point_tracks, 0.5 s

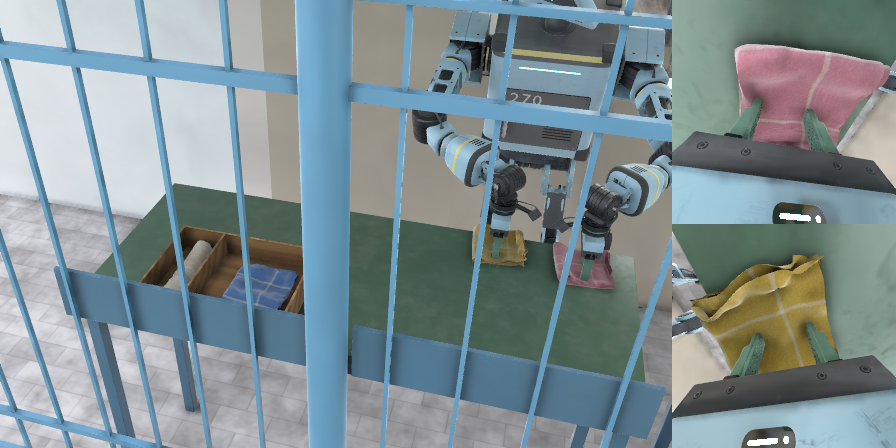R 436 62 1921, 0 82 57, -27 55 -79, 58. L 647 115 1846, -1 82 58, 27 -55 79, 58. Base. Camera 1170, 0 -82 -58
0: (501.8, 208.9, 1.853)
1: (497.0, 237.6, 1.952)
2: (494.4, 254.2, 1.890)
10: (593.4, 229.8, 1.777)
11: (583.4, 258.3, 1.877)
12: (583.6, 276.4, 1.816)
base: (0.000, 0.000, 0.000)

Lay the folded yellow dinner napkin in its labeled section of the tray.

0: (501.8, 208.4, 1.857)
1: (497.0, 237.0, 1.956)
2: (494.4, 253.6, 1.894)
10: (593.2, 227.8, 1.786)
11: (583.2, 256.3, 1.886)
12: (583.5, 274.2, 1.825)
